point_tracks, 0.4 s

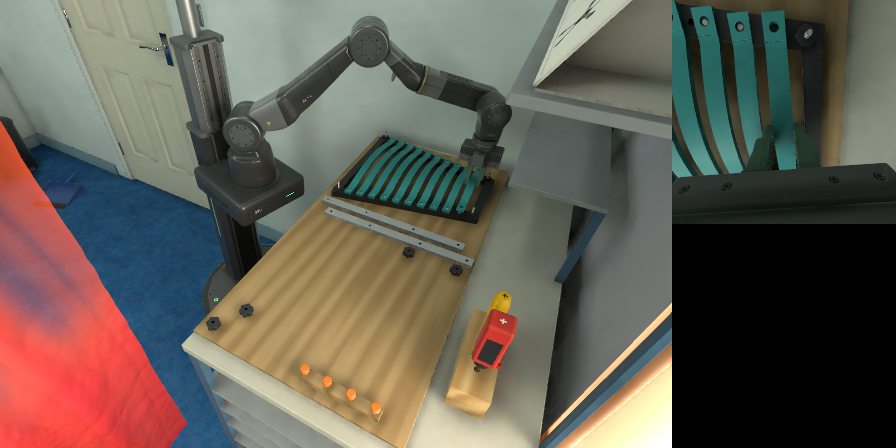R 411 -129 1155, -1 74 67, 88 33 -35, 21. Base. Camera 745, 1 -74 -67
0: (482.5, 145.0, 1.074)
1: (465.1, 178.1, 1.162)
2: (478.8, 182.1, 1.148)
base: (0.000, 0.000, 0.000)

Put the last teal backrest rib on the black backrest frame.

0: (482.3, 145.6, 1.074)
1: (468.4, 179.6, 1.158)
2: (475.1, 181.6, 1.151)
